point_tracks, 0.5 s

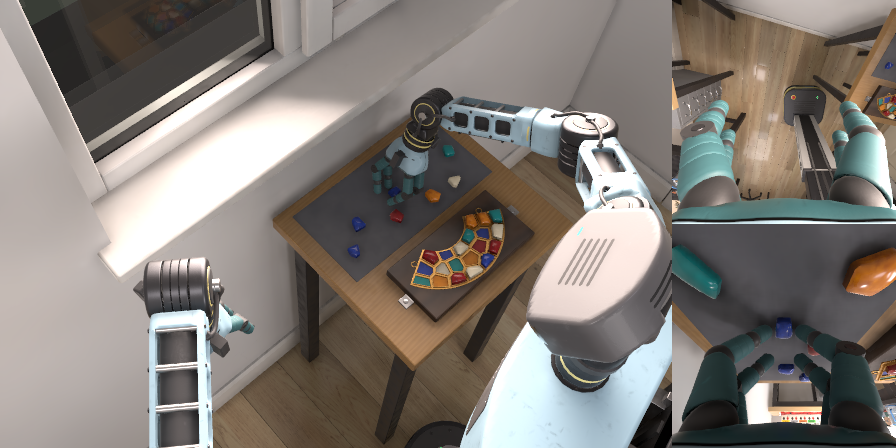R 115 -68 1580, -32 69 66, 68 65 -35, 23, tips 18 -20 131, 19 20 131, -19 19 131, -19 -19 131. L -175 179 1016, -2 49 87, 58 -71 41, 112, tips 19 66 131, 19 -66 131, -19 -66 131, -19 66 131. Base. Camera 1366, 2 -49 -87
0: (411.6, 147.5, 1.502)
1: (382.5, 184.0, 1.588)
2: (397.0, 197.0, 1.573)
3: (0.018, -0.020, 0.131)
4: (0.019, 0.020, 0.131)
5: (-0.019, 0.019, 0.131)
6: (-0.019, -0.019, 0.131)
10: (192.0, 322.3, 0.912)
11: (236.3, 318.7, 1.043)
12: (172.7, 394.7, 0.990)
13: (0.019, 0.066, 0.131)
14: (0.019, -0.066, 0.131)
15: (-0.019, -0.066, 0.131)
16: (-0.019, 0.066, 0.131)
base: (0.000, 0.000, 0.000)

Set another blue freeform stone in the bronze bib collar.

0: (411.9, 148.0, 1.503)
1: (384.6, 186.1, 1.587)
2: (395.2, 195.6, 1.576)
3: (0.018, -0.013, 0.131)
4: (0.019, 0.014, 0.131)
5: (-0.019, 0.013, 0.131)
6: (-0.019, -0.013, 0.131)
10: (191.9, 322.4, 0.912)
11: (236.2, 318.8, 1.043)
12: (172.7, 394.8, 0.990)
